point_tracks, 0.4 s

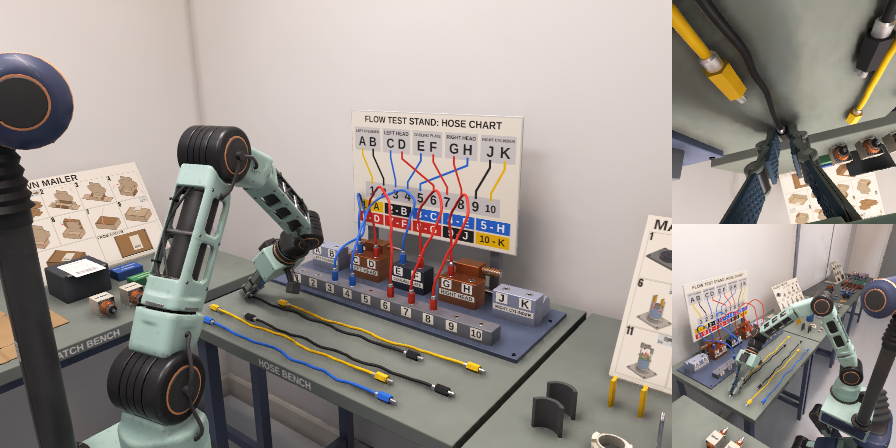R -212 162 1400, -53 53 66, -65 25 -72, 15. Base. Camera 572, -4 -96 -29
0: (271.4, 265.4, 1.321)
1: (254.2, 286.6, 1.413)
2: (243.7, 291.2, 1.388)
base: (0.000, 0.000, 0.000)

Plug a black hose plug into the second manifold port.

0: (271.0, 254.2, 1.319)
1: (251.9, 279.6, 1.402)
2: (245.9, 282.3, 1.387)
